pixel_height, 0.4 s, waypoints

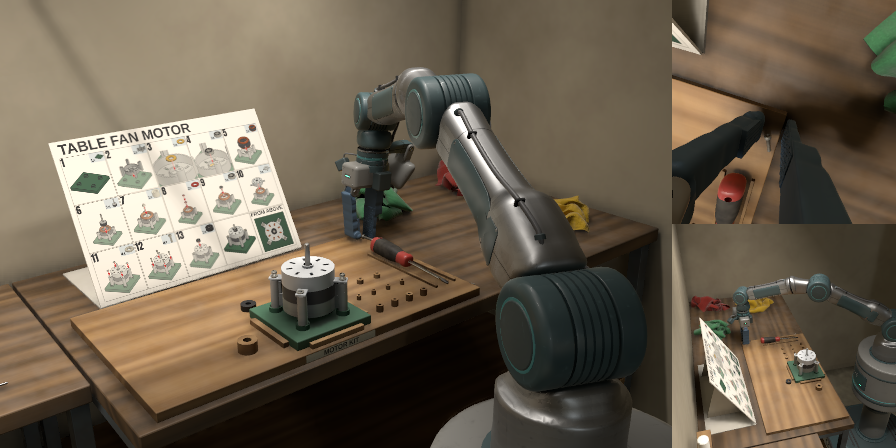R 50 557 1442, -8 100 -6, 80 10 59, 26. Base. Camera 579, -1 35 94, 100 2 0

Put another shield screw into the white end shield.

R365234018500499500500 B500500500
